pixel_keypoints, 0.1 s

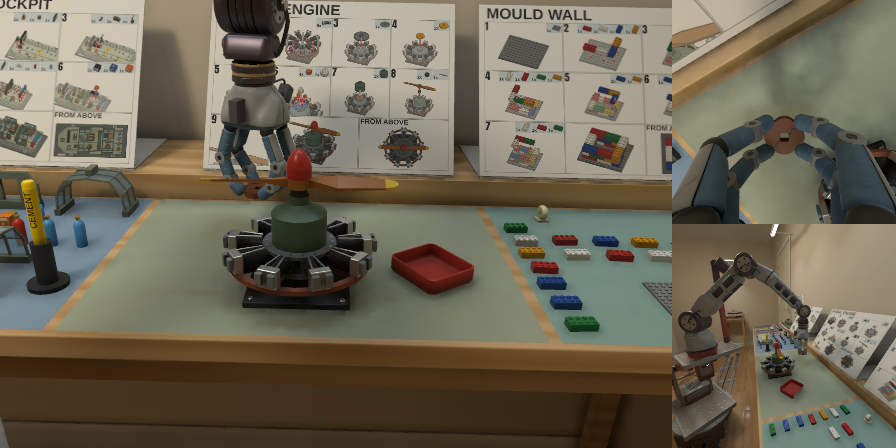R -115 -58 849, -2 91 41, 90 19 -40, 21, tips 19 -18 146, 18 19 146, -18 20 146, -18 -19 146. Base. Camera 355, 2 -92 -40

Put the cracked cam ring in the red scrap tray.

R421317501417435497431439504t500510496i500484495m500485495r500515495 B500500500
